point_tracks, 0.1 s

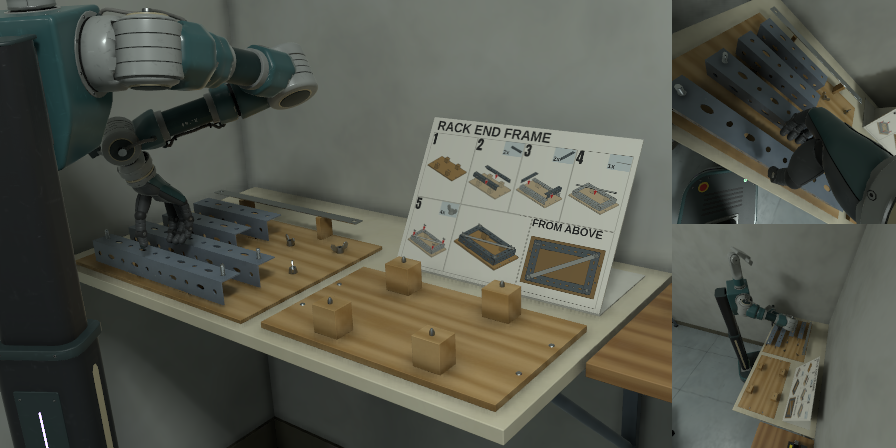R -345 29 1620, -6 98 18, 63 -11 77, 53, tips 15 13 124, 21 81 125, 4 81 125, -12 81 122, -28 84 109. Base. Camera 633, -7 -94 -34
0: (158.7, 176.6, 1.599)
1: (142.4, 240.2, 1.592)
2: (172.3, 235.6, 1.649)
3: (0.015, 0.013, 0.124)
4: (0.021, 0.081, 0.125)
5: (0.004, 0.081, 0.125)
6: (-0.012, 0.081, 0.122)
7: (-0.028, 0.084, 0.109)
base: (0.000, 0.000, 0.000)

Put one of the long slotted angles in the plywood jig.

0: (158.6, 183.1, 1.601)
1: (142.5, 246.6, 1.595)
2: (172.6, 241.8, 1.651)
3: (0.015, 0.012, 0.124)
